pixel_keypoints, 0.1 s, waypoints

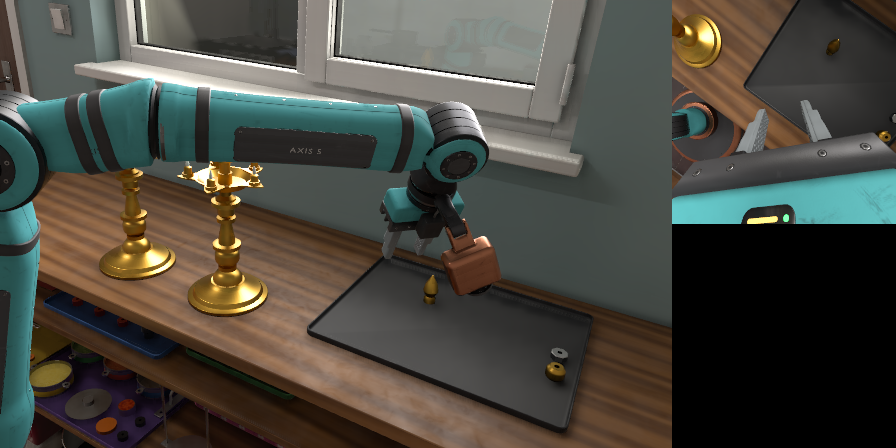R 110 39 902, -19 65 73, 94 -9 32, 46. Base. Camera 622, 6 -90 -42

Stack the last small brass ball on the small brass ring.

R689543509639616504671605509 B500500500
